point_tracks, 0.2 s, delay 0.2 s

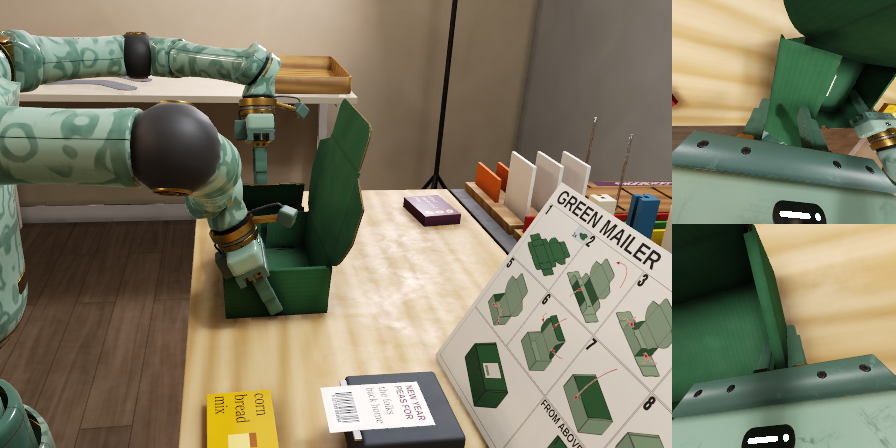R -98 124 1036, 38 82 43, 17 39 -90, 10. L -141 -80 1236, 2 100 8, 19 7 -98, 40. Base. Camera 542, 4 -92 -39
0: (238.7, 239.7, 0.985)
1: (271.4, 297.2, 1.050)
2: (273.0, 306.6, 1.023)
10: (257.4, 115.6, 1.227)
11: (260.7, 180.6, 1.207)
12: (258.3, 180.2, 1.266)
base: (0.000, 0.000, 0.000)

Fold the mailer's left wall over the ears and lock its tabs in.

0: (237.9, 251.8, 0.991)
1: (272.9, 307.3, 1.055)
2: (274.6, 316.7, 1.029)
10: (259.4, 132.9, 1.216)
11: (263.5, 197.8, 1.176)
12: (259.7, 198.3, 1.264)
